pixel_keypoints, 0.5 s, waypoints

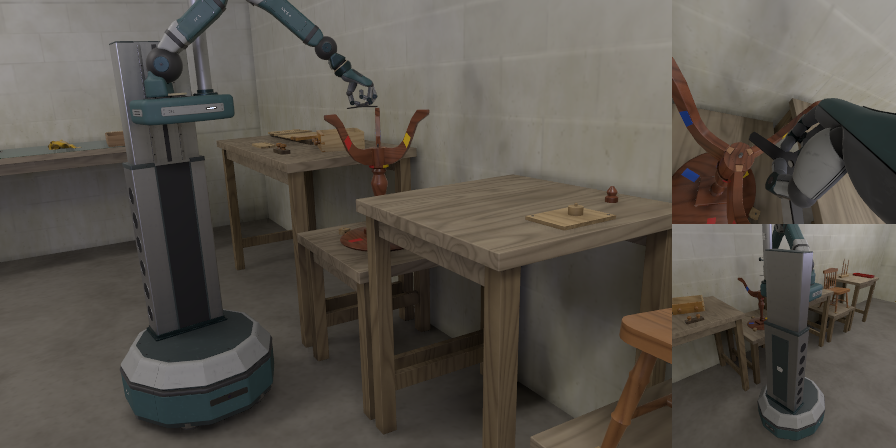R 95 -411 1879, 7 90 42, 99 -2 -12, 6, tips 17 31 107, 18 59 109, 7 45 63. Base. Camera 1154, -6 -96 -26

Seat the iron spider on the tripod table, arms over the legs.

R537301531536351530541350531t499503497i501493496m500500500 B500500500
